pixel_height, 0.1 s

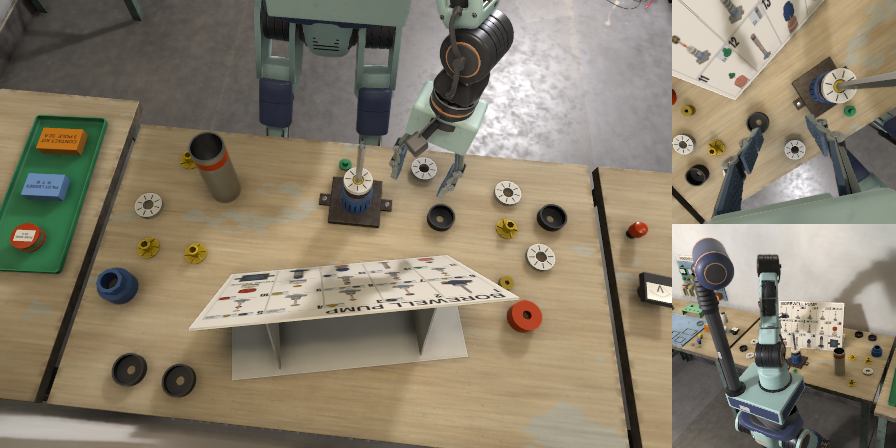R 157 674 384, -6 100 -8, -90 -2 43, 75. Base. Camera 784, 1 92 40, 100 -1 0

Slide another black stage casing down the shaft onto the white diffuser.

R437193089506498496500 B500500500
